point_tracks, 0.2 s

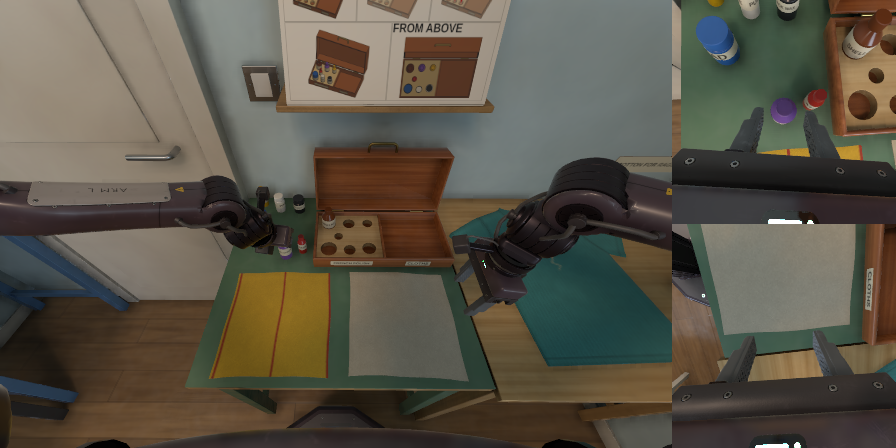R 270 144 522, -14 66 74, 5 -74 67, 64. L -153 42 680, 8 17 98, 99 11 -10, 45. Base. Head 0 48. Camera 1433, 0 -67 -75
0: (501.6, 260.9, 0.433)
1: (471.3, 312.1, 0.494)
2: (459.4, 274.6, 0.550)
10: (262.4, 232.3, 0.563)
11: (290.1, 239.8, 0.677)
12: (266.8, 237.0, 0.684)
base: (0.000, 0.000, 0.000)
head: (0.000, 0.838)

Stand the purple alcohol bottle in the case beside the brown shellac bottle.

0: (501.6, 261.0, 0.433)
1: (471.4, 312.2, 0.494)
2: (459.4, 274.7, 0.550)
10: (264.9, 233.3, 0.578)
11: (291.6, 240.3, 0.692)
12: (268.9, 237.6, 0.699)
